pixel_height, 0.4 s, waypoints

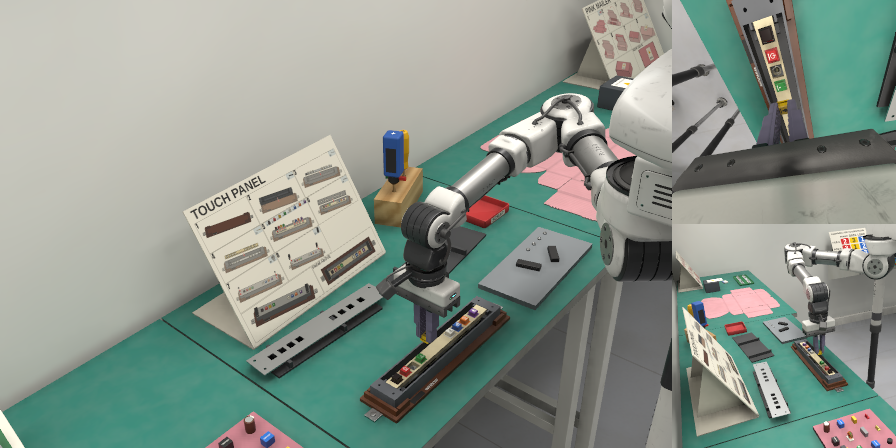R 110 832 989, 0 100 -1, -71 1 70, 12. Base. Camera 919, -3 52 86, 100 6 0

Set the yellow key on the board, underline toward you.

R412349071500498500488 B500500500
